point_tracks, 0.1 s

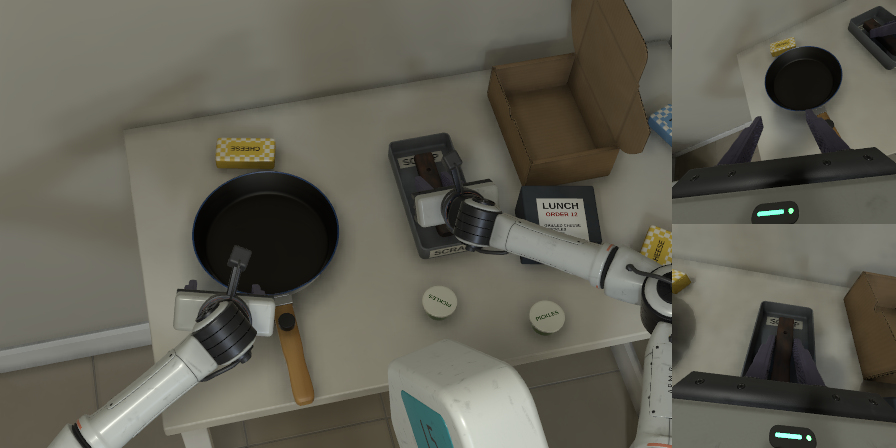R 166 -71 1766, -17 -27 95, 98 -18 12, 35. L -162 98 1505, -11 -13 99, 99 8 12, 80. Camera 1481, 1 -53 -85
0: (451.2, 198.6, 1.652)
1: (416.6, 184.1, 1.763)
2: (447.4, 178.5, 1.769)
10: (223.4, 308.0, 1.386)
11: (257.4, 293.2, 1.510)
12: (188.7, 288.2, 1.499)

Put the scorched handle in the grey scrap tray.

0: (450.8, 198.8, 1.652)
1: (413.8, 184.9, 1.762)
2: (449.6, 178.3, 1.769)
10: (223.3, 308.1, 1.386)
11: (257.4, 293.3, 1.510)
12: (188.7, 288.3, 1.499)
